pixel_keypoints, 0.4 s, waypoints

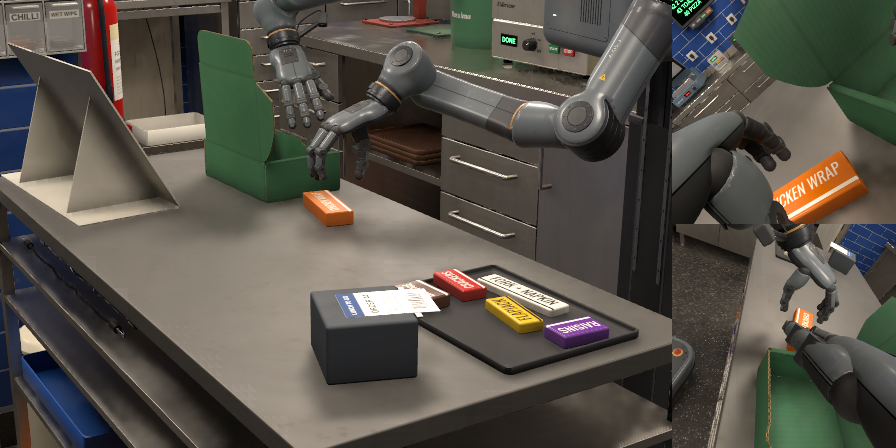R -54 -216 2136, 18 89 42, 13 40 -91, 28, tips 58 103 74, 33 142 97, 6 153 101, -21 140 102. L 4 -93 1919, -12 96 24, 91 1 41, 67, tips 17 -5 124, 27 -88 124, 6 -89 124, -16 -89 121. Base. Camera 1404, -1 -95 -30

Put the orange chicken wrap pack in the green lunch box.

R449259495444335499449349504t500500500i500500500m500500500r499502497 L509310494528410496480413495t500500500i500500500m500499500r500500500 B500500500
